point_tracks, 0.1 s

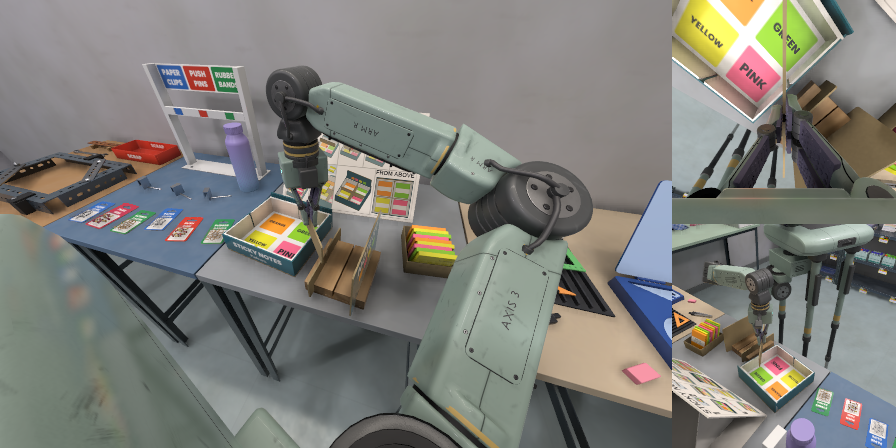R -62 -16 508, 0 77 63, 94 -22 26, 2. Base. Camera 443, 0 -77 -64
0: (302.5, 166.5, 0.432)
1: (302.7, 216.9, 0.505)
2: (312.4, 214.8, 0.511)
base: (0.000, 0.000, 0.000)

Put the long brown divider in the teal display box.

0: (280.8, 162.3, 0.462)
1: (285.4, 210.9, 0.534)
2: (292.2, 207.4, 0.545)
